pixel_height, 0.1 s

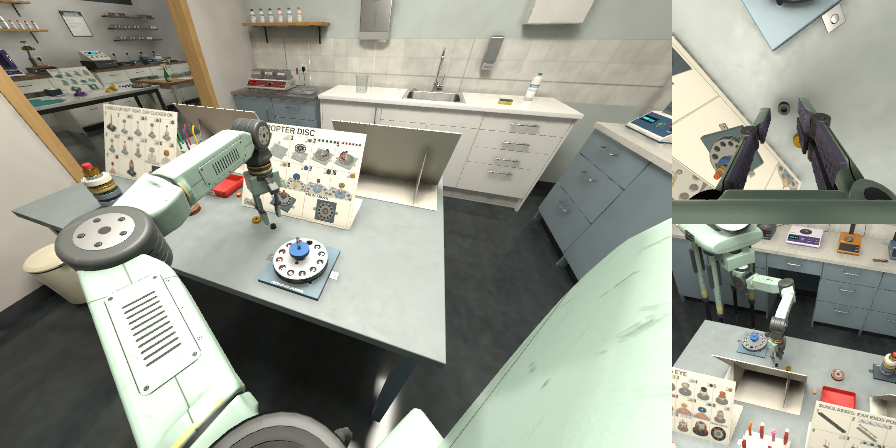R -205 431 560, 1 100 -1, -79 0 -61, 34. Base. Head -34 40. Camera 493, 0 64 76, 100 0 0

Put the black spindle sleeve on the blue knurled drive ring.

R270216045501495501500 B500500500
